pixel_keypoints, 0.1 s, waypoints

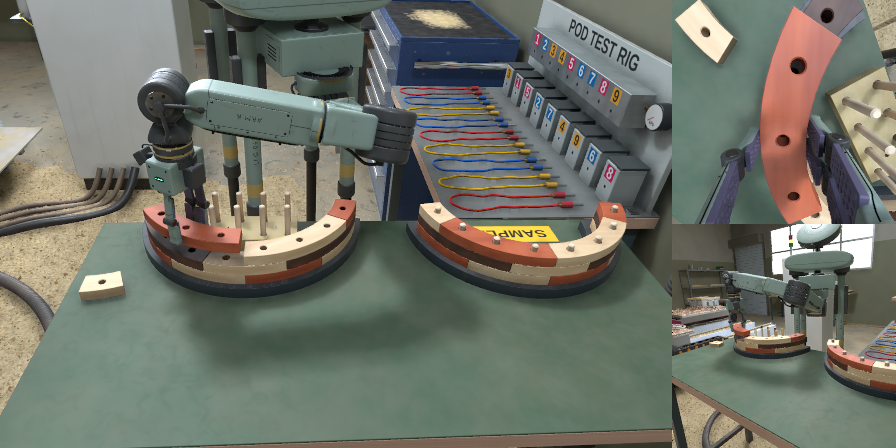R -270 5 917, -3 82 58, 45 -50 74, 46. Base. Camera 636, 4 -82 -58

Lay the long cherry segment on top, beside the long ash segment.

R344428509343526512364501504 B500500500
